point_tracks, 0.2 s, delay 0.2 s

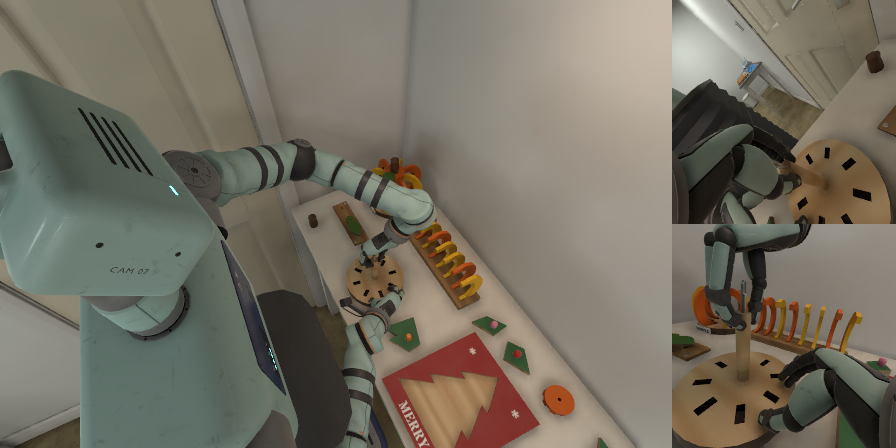R 122 190 970, -11 -1 99, 89 -45 10, 42, tips 14 12 105, 18 66 105, 3 66 105. L 99 94 944, 10 59 80, 94 -32 12, 11, tips 13 -27 104, 20 -51 105, 5 -51 105. Base. Camera 936, -10 -59 -80
0: (393.2, 304.9, 0.851)
1: (370.7, 300.0, 0.967)
2: (391.1, 289.1, 0.973)
3: (0.014, 0.012, 0.105)
4: (0.018, 0.066, 0.105)
5: (0.003, 0.066, 0.105)
10: (372.9, 233.0, 0.848)
11: (379.2, 257.5, 0.945)
12: (367.9, 261.5, 0.942)
13: (0.013, -0.027, 0.104)
14: (0.020, -0.051, 0.105)
15: (0.005, -0.051, 0.105)
base: (0.000, 0.000, 0.000)

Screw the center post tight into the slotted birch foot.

0: (393.2, 305.9, 0.855)
1: (370.9, 301.4, 0.971)
2: (391.7, 290.2, 0.977)
3: (0.007, 0.011, 0.104)
5: (0.003, 0.067, 0.105)
10: (372.9, 233.3, 0.848)
11: (379.3, 257.0, 0.947)
12: (367.8, 262.7, 0.940)
13: (0.013, -0.026, 0.104)
14: (0.019, -0.053, 0.105)
15: (0.005, -0.053, 0.105)
